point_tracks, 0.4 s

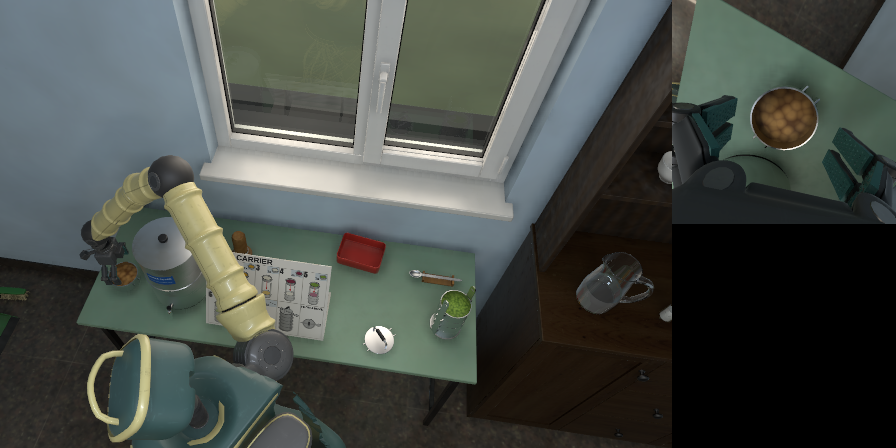R -779 158 1857, -4 57 82, -3 -82 57, 112. Base. Camera 1735, 4 -57 -82
0: (106.1, 249.6, 1.758)
1: (113.0, 283.7, 1.819)
2: (120.8, 251.4, 1.894)
base: (0.000, 0.000, 0.000)

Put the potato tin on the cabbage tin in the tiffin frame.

0: (111.6, 255.6, 1.796)
1: (117.9, 288.9, 1.856)
2: (125.9, 257.3, 1.932)
base: (0.000, 0.000, 0.001)
